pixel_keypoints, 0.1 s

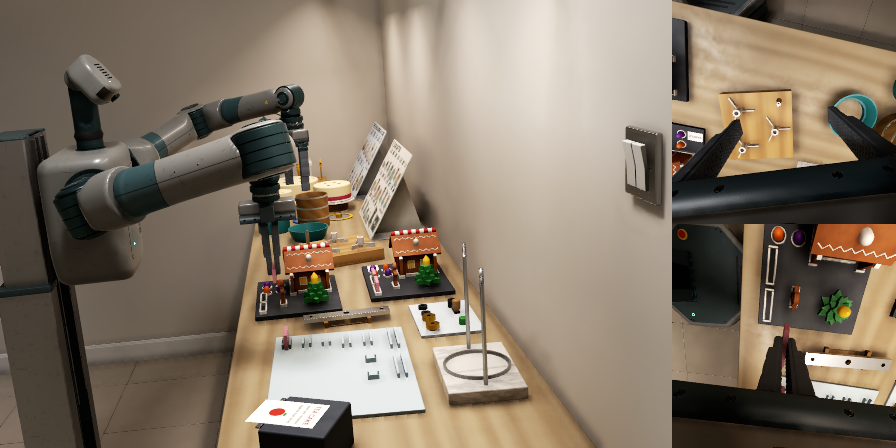R -146 106 1841, 9 97 22, 99 -10 3, 6. L -116 -121 2360, 8 97 23, -40 -18 90, 128. Base. Camera 643, -8 -97 -23

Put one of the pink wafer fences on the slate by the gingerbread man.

R425490532426561531434561531 L457380500 B500500500
